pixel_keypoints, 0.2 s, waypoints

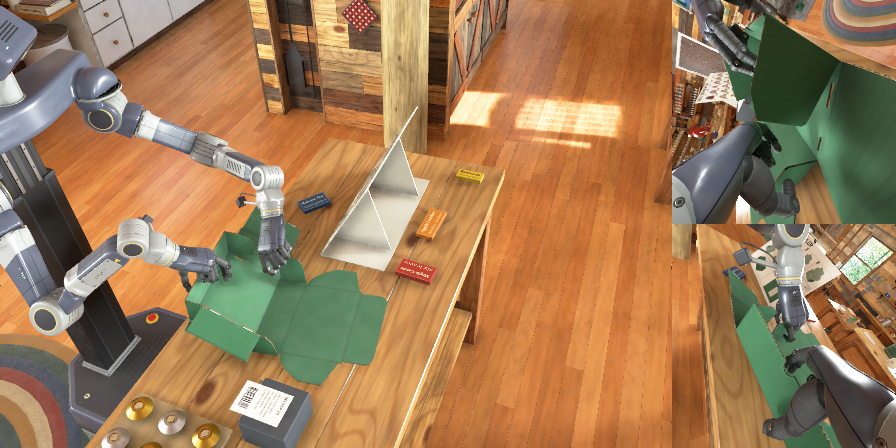R -320 141 1465, 12 74 66, 93 -31 18, 78, tips 15 1 124, 24 93 126, 7 94 125, -10 40 66, -22 39 59. L -140 111 1572, 44 75 49, 34 -64 68, 26, tips 16 -19 107, 16 -75 108, 6 -44 74, -10 -40 66, -22 -39 60. Base. Camera 1169, -9 -75 -66

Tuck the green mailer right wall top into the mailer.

R358532501351593500392573501t500500500i501500500m499501500r500501501l501500501 L424511500451551502442572498t500500500i500500500m500500500l500500500 B500498502
